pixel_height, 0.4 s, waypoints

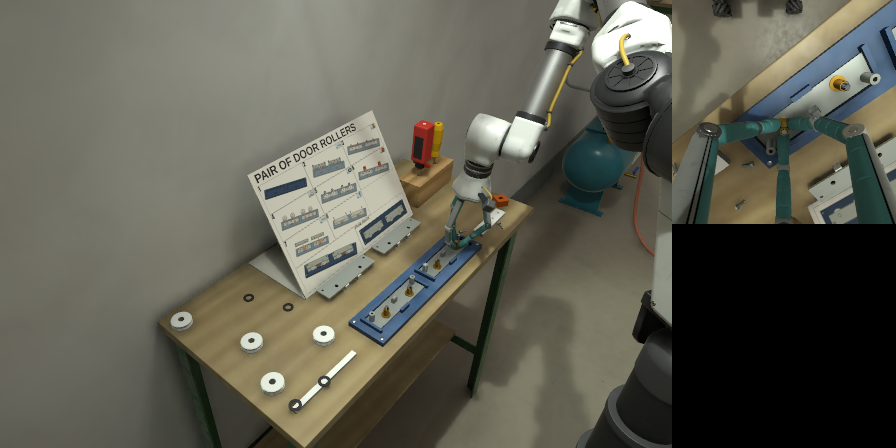R 281 765 953, -8 100 3, -95 -9 30, 8, tips 0 -11 199, 10 5 199, -8 4 199. Base. Camera 801, -1 60 80, 100 1 0

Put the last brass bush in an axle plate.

R455244030500500500492t500505499i494496498m506497498
